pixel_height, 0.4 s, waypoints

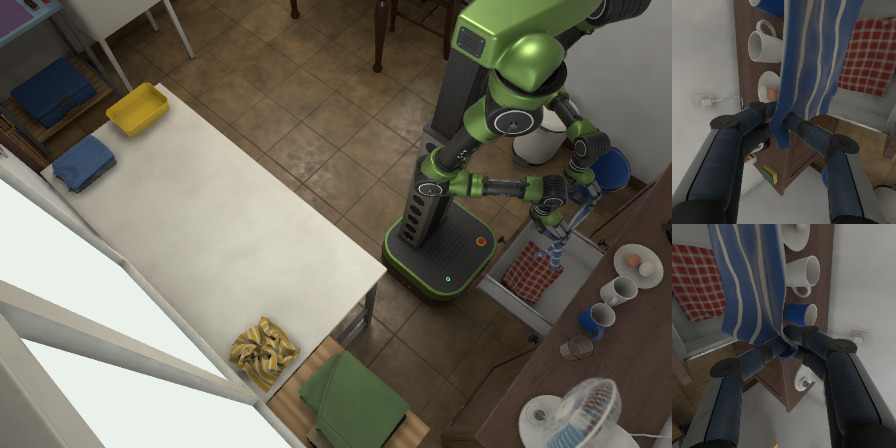R 671 1374 569, 55 71 -44, 52 -71 -48, 0, tips 0 -5 141, 12 7 145, -12 8 145. L 796 1376 702, 45 71 -55, -52 71 49, 0, tips 0 7 142, 12 -8 145, -12 -7 144. Base. Camera 1827, -3 91 42, 100 3 0

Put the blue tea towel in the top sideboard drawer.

R557239453500500500500t500516491i500486493m500483492 L587202451500500500501t500483491i500514493m500514494 B530507505
